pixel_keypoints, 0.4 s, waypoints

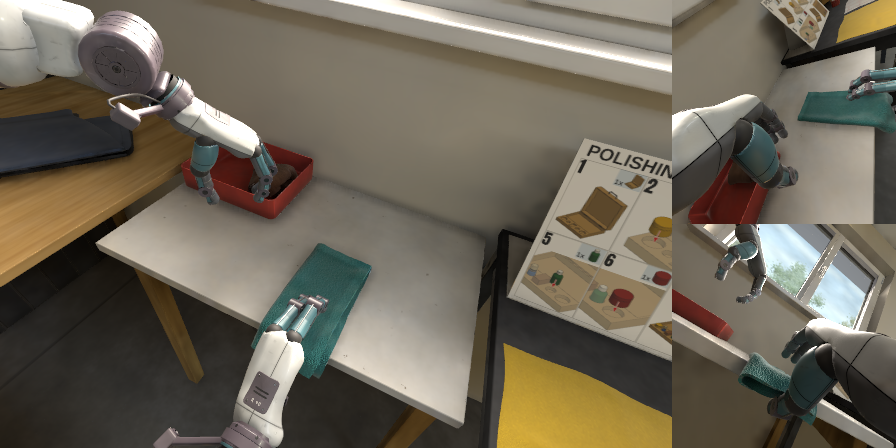R -56 181 542, 31 -11 95, 31 -93 -21, 81, tips 21 7 153, 30 108 155, 6 108 154. L -182 -56 582, -12 73 67, -94 13 -30, 58, tips 21 -18 154, 30 -97 154, 6 -97 155. Base. Camera 514, 11 -73 -68

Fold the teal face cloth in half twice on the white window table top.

R426719476454701482473620479t500500500i500501500m500500500 L393362500375456498423449501t500500500i500500500m500500500 B500500500
